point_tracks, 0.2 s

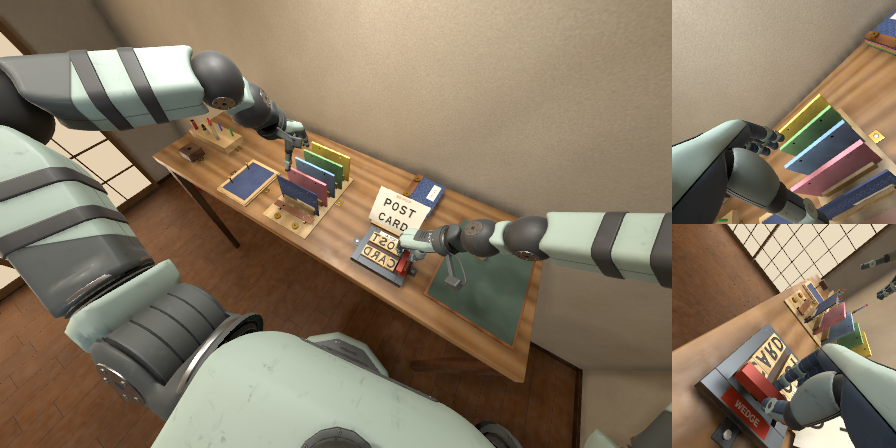R 178 82 579, -1 53 85, -84 -47 29, 4, tips 13 26 104, 14 48 105, 5 38 53, -8 36 47. L -100 -177 574, 0 54 84, -37 78 -50, 81, tips 13 10 103, 18 -89 104, 3 -89 105, -11 -90 102. Base. Camera 592, 0 -54 -84
0: (419.0, 231.6, 0.477)
1: (408.2, 257.2, 0.575)
2: (399.6, 252.5, 0.582)
3: (0.013, 0.026, 0.104)
4: (0.014, 0.048, 0.105)
5: (0.005, 0.038, 0.053)
6: (-0.008, 0.036, 0.047)
10: (287.7, 108.5, 0.473)
11: (286.6, 166.9, 0.548)
12: (304.7, 142.3, 0.599)
13: (0.013, 0.010, 0.103)
14: (0.018, -0.089, 0.104)
15: (0.003, -0.089, 0.105)
16: (-0.011, -0.090, 0.102)
base: (0.000, 0.000, 0.000)

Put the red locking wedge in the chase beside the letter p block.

0: (419.1, 230.0, 0.483)
1: (406.9, 255.7, 0.581)
2: (399.9, 251.6, 0.587)
3: (0.014, 0.036, 0.100)
4: (0.015, 0.039, 0.101)
5: (0.005, 0.038, 0.052)
10: (287.7, 108.5, 0.473)
11: (286.6, 166.9, 0.549)
12: (304.7, 142.3, 0.599)
